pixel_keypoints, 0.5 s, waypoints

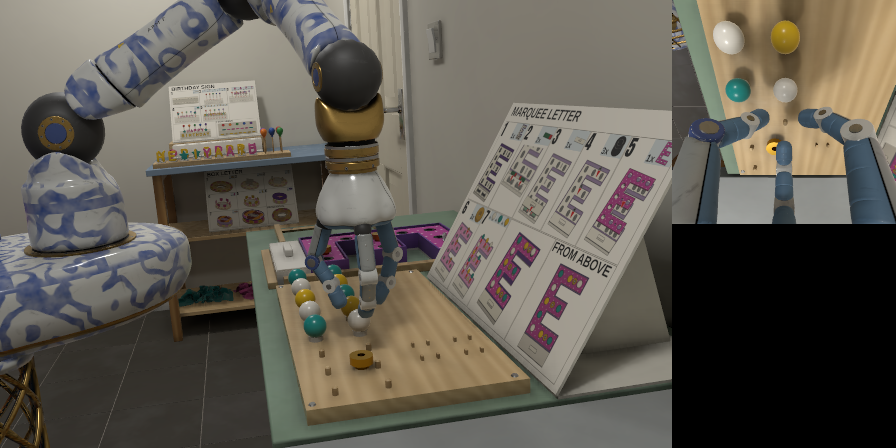R 29 85 766, 7 97 22, 93 2 -37, 35, tips 0 -25 147, 22 12 146, -22 13 146. Base. Camera 304, -7 -97 -21

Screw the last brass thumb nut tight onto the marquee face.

R512499420494663415548661429t500501500i500500500m500501500
